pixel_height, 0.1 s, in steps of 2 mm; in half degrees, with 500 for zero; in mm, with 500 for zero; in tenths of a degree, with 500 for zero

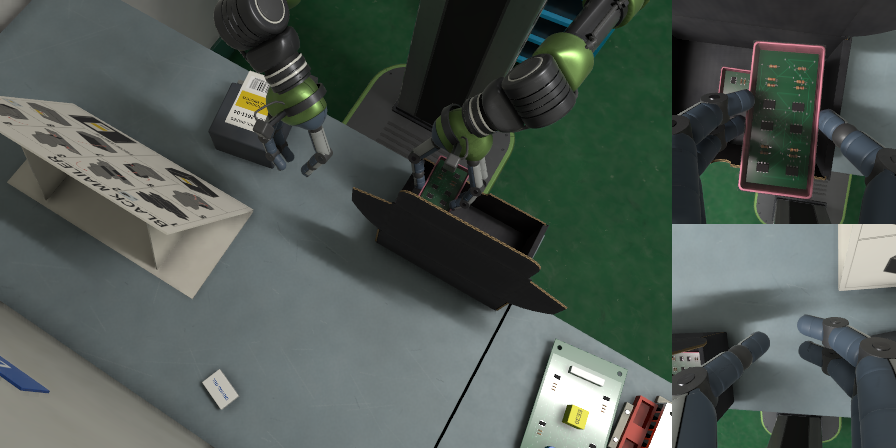R -52 828 380, -5 93 -37, -86 15 48, 22, tips 0 -20 145, 12 19 147, -12 19 146. L 180 881 356, -16 90 -41, -88 6 47, 51, tips 0 34 145, 12 -31 146, -12 -36 147. Base. Camera 1812, 1 95 32, 100 -1 0

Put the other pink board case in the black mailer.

R294161492500500500501t500500500i500500500m500500500 L456211457488504500485t500493498i500501500m500510499 B500500500
